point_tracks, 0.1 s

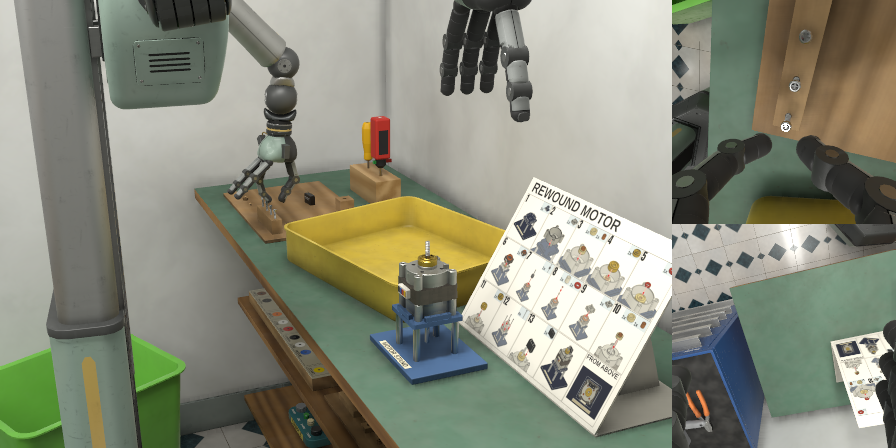R 162 -138 939, 3 95 32, -21 -31 93, 126, tips 0 -75 145, 23 74 147, 0 74 147, -23 74 147. L -144 -67 2140, -7 96 27, 89 -6 45, 16, tips 0 18 145, 23 -103 129, 0 -16 147, -23 -103 129. Base. Camera 1528, -3 -95 -32
0: (494.3, -29.2, 0.900)
1: (518.7, 103.8, 0.871)
2: (466.4, 78.9, 1.006)
3: (0.000, -0.075, 0.145)
4: (0.023, 0.074, 0.147)
5: (0.000, 0.074, 0.147)
6: (-0.023, 0.074, 0.147)
10: (277.1, 144.8, 2.108)
11: (281.3, 194.3, 2.148)
12: (267.2, 195.0, 2.132)
13: (0.000, 0.018, 0.145)
14: (0.023, -0.103, 0.129)
15: (0.000, -0.016, 0.147)
16: (-0.023, -0.103, 0.129)
base: (0.000, 0.000, 0.000)

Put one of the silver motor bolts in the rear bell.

0: (494.4, -29.1, 0.899)
1: (518.8, 104.0, 0.871)
2: (466.6, 79.1, 1.006)
10: (277.3, 144.6, 2.107)
11: (281.4, 194.2, 2.147)
12: (267.3, 194.8, 2.131)
13: (0.000, 0.018, 0.146)
14: (0.023, -0.102, 0.129)
15: (0.000, -0.017, 0.147)
16: (-0.023, -0.102, 0.129)
